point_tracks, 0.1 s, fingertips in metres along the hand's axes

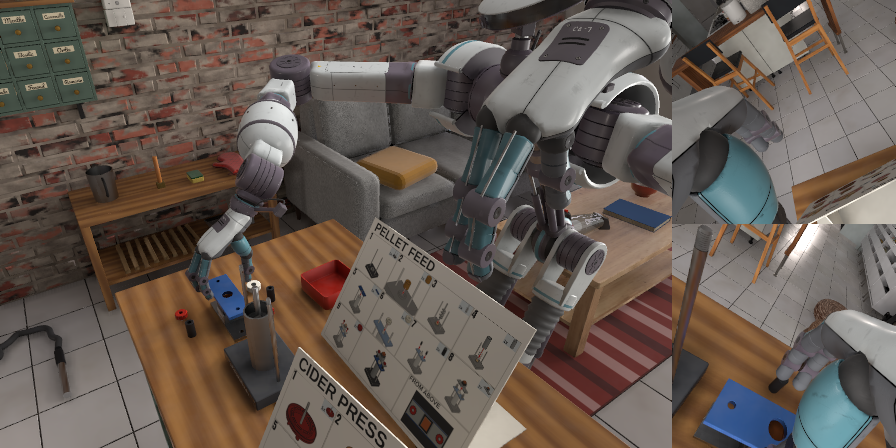R -248 132 1116, 3 87 49, -85 28 -44, 73, tips 21 11 153, 34 105 155, 9 104 154. L 156 -5 426, 3 86 51, 76 -34 55, 119, tips 21 14 152, 30 -130 154, 6 -130 154. Base. Camera 793, -3 -86 -51
0: (217.9, 235.7, 1.056)
1: (244.8, 274.4, 1.136)
2: (205.7, 288.0, 1.095)
3 thumb: (0.021, 0.011, 0.153)
4 index: (0.034, 0.105, 0.155)
5 middle: (0.009, 0.104, 0.154)
10: (541.2, 77.4, 0.365)
11: (556.9, 192.7, 0.464)
12: (465.7, 247.5, 0.388)
13 thumb: (0.021, 0.014, 0.152)
14 index: (0.030, -0.130, 0.154)
15 middle: (0.006, -0.130, 0.154)
base: (0.000, 0.000, 0.000)

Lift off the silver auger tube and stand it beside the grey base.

0: (222.8, 232.0, 1.007)
1: (250.8, 272.4, 1.087)
2: (210.0, 286.8, 1.046)
5 middle: (0.009, 0.105, 0.154)
10: (542.0, 78.5, 0.365)
11: (557.5, 193.7, 0.463)
12: (466.3, 248.8, 0.387)
